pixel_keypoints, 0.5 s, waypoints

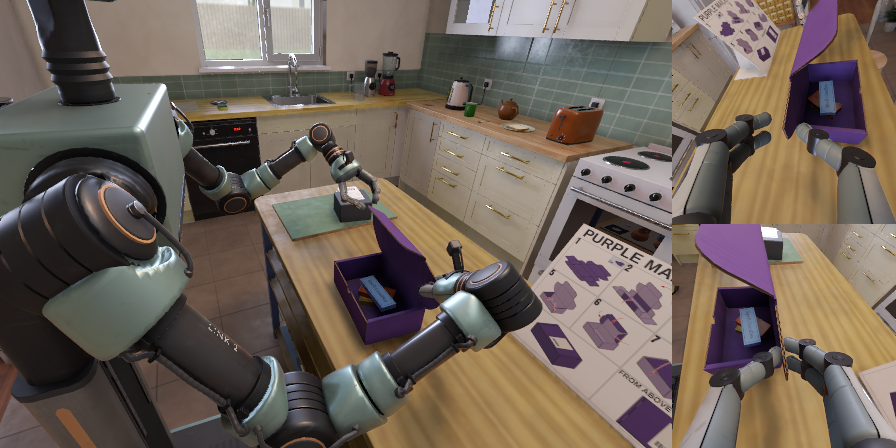R 205 126 658, -6 13 99, 98 -18 9, 0, tips 0 -8 145, 12 6 146, -12 7 146. L 89 -63 904, 55 81 -20, -83 50 -26, 27, tips 0 22 145, 12 -22 147, -12 -22 147. Base. Camera 1473, 3 -85 -52

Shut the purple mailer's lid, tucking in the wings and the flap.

R625596499t500513493i500491496m500490496 L514437487532493488542483487t500500500i500500500m500500500 B500500500
